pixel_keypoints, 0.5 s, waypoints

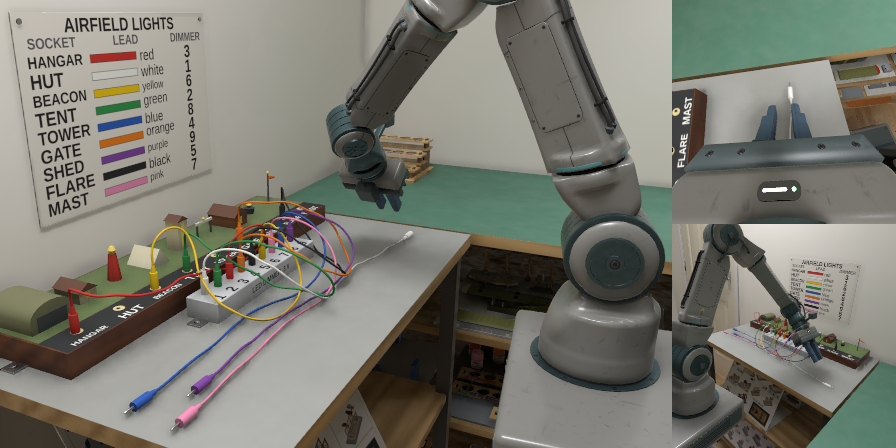R 98 -39 1197, 34 48 81, 88 15 -46, 21. Base. Camera 426, 0 -95 -31

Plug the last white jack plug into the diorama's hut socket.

R544459517554494521573498522 B500500500
